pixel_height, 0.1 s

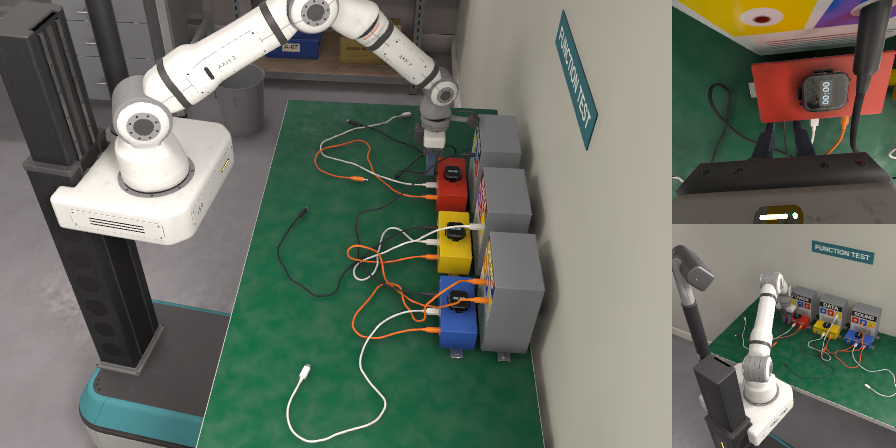R 227 1047 1340, -1 100 0, -9 0 -100, 25. Base. Camera 1090, 0 68 73, 100 0 0

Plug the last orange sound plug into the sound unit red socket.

R430170028500500500500 B500500500
